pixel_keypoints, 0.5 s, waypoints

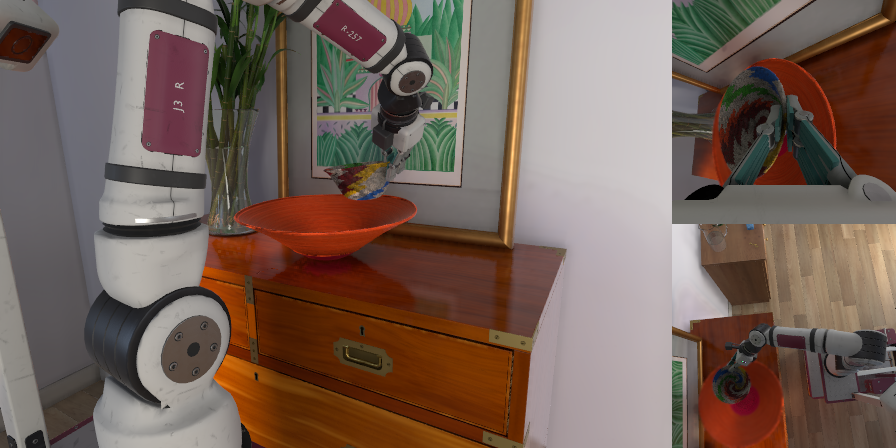R 110 -112 875, 3 50 86, 70 61 -38, 5. Camera 306, -3 -97 -24

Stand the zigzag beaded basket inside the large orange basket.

R531412580515461565522469572
